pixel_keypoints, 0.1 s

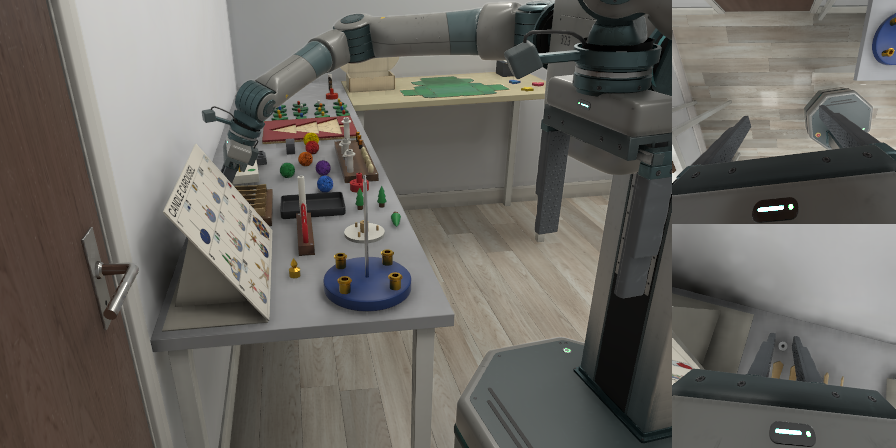R -276 -41 1299, -41 86 31, -19 -41 89, 32. L 254 26 584, 4 91 42, -22 -40 89, 128. Base. Camera 541, -4 -91 -42

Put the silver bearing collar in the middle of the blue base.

R398406503 L763367500706494500795590500 B500500500
